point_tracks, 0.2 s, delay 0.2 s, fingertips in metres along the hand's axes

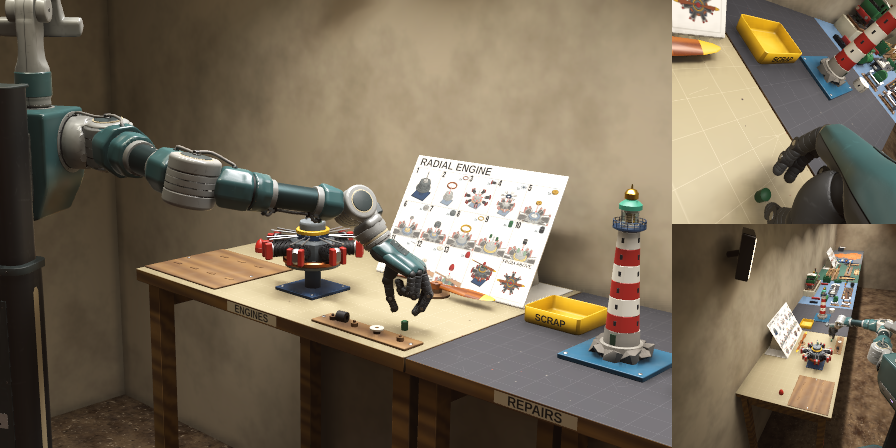R 136 161 1950, -2 98 22, 96 8 -26, 27, tips 14 25 124, 23 68 125, 6 68 125, -10 40 66, -21 39 60. Base. Camera 1433, 0 -98 -22
0: (406.5, 245.8, 1.924)
1: (392.7, 304.2, 1.956)
2: (416.5, 306.6, 1.944)
3 thumb: (0.014, 0.025, 0.124)
4 index: (0.023, 0.068, 0.125)
5 middle: (0.006, 0.068, 0.125)
6 ring: (-0.010, 0.040, 0.066)
7 little: (-0.021, 0.039, 0.060)
base: (0.000, 0.000, 0.000)

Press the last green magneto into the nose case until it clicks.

0: (406.2, 262.3, 1.932)
1: (392.5, 320.3, 1.964)
2: (416.2, 322.7, 1.951)
3 thumb: (0.015, 0.025, 0.124)
